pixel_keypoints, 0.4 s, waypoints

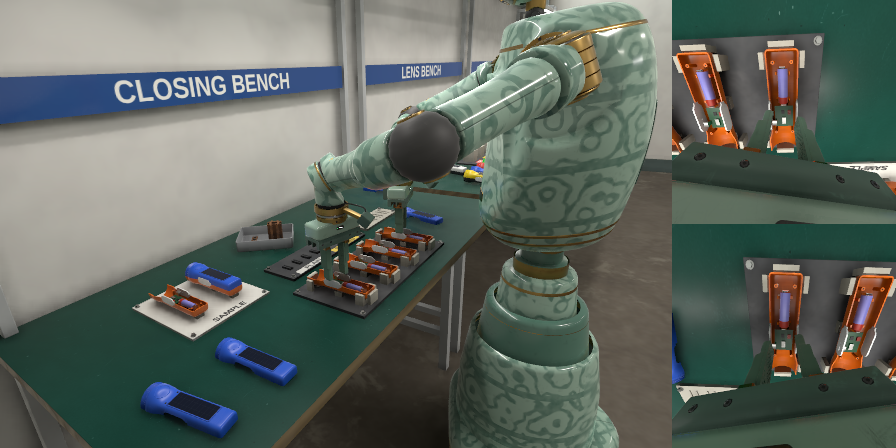R 177 5 1096, 6 93 37, -35 36 -86, 31. L 0 101 867, 6 93 35, -77 27 -57, 31. Base. Camera 452, -5 -94 -35

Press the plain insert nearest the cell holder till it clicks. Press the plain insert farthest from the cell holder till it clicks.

R563444504565501504561512505 L495498503491581504508568504 B500500500
